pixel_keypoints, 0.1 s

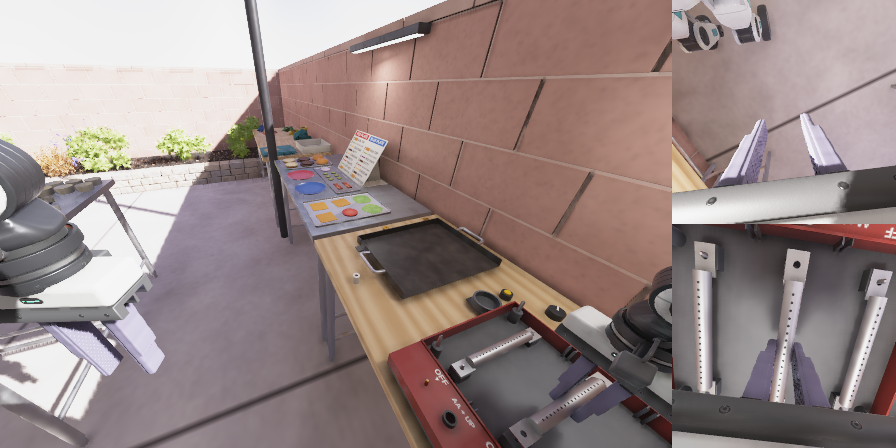R 394 300 376, 0 85 52, -34 -49 80, 21. L -279 186 305, 0 85 53, -100 2 -3, 47. Base. Camera 1383, 0 -85 -52

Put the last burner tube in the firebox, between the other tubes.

R778711506739776528724756483 L243615499271703500320701500 B500500500
